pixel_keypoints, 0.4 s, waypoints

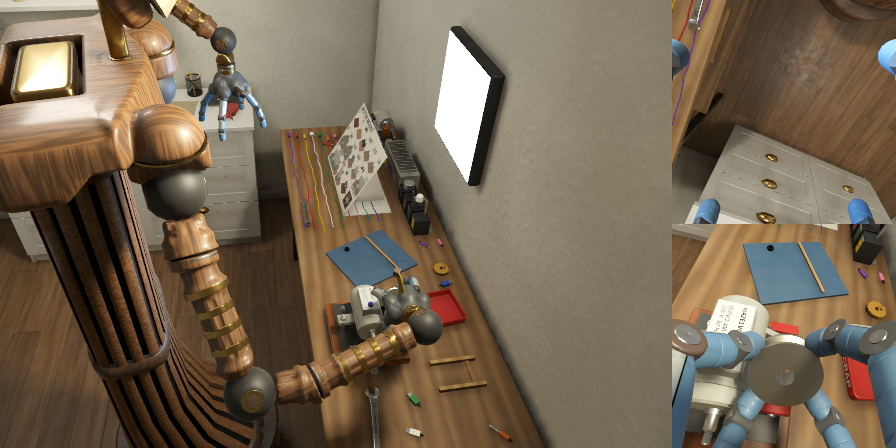R 166 213 1522, -13 -8 99, 87 46 15, 54, tips 0 -36 178, 38 0 178, 0 37 178, -35 0 178. L -361 -362 1896, -2 77 64, -16 63 -76, 195, tips 0 110 179, 110 0 179, 0 -110 179, -110 0 179. Base. Camera 2166, 2 -77 -64

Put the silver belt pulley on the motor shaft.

R562692479543646472559660478t500510496i483500493m500483494r516500494
